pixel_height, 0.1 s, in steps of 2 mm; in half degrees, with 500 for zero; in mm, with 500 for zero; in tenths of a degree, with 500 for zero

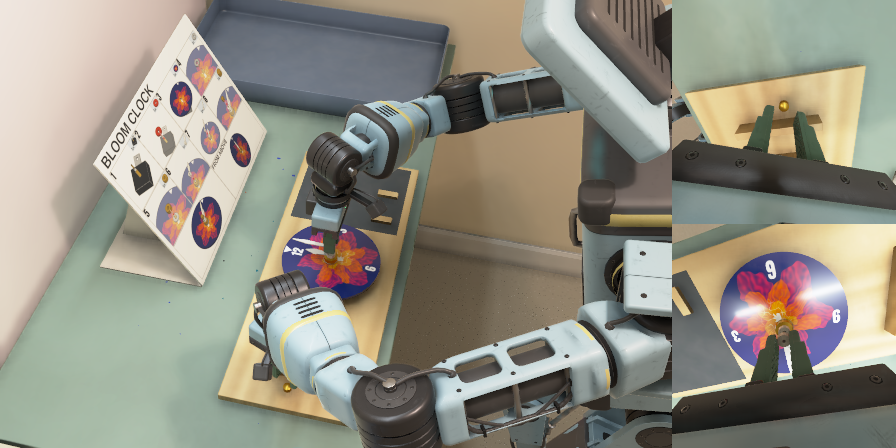R 24 1139 985, 0 100 0, -25 0 -97, 15. L -48 1171 723, 0 100 0, -83 0 56, 26. Base. Camera 2031, 2 74 67, 100 -3 0

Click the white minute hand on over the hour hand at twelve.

R331242445500500500485 B500500500
